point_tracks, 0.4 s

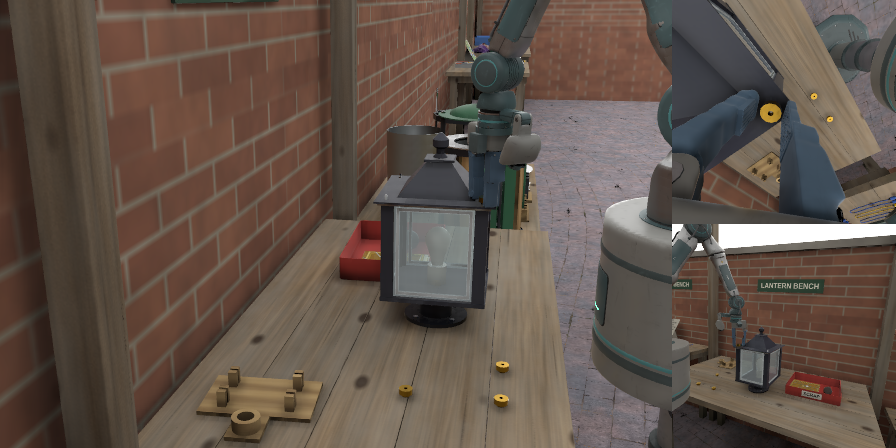R 302 -47 1461, 0 96 29, 37 27 -89, 32. Base. Camera 684, -1 -96 -29
0: (492.3, 138.8, 1.427)
1: (481.3, 196.1, 1.485)
2: (496.1, 202.5, 1.438)
base: (0.000, 0.000, 0.000)

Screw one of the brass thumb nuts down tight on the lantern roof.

0: (495.5, 137.9, 1.436)
1: (478.5, 197.3, 1.477)
2: (505.6, 198.6, 1.466)
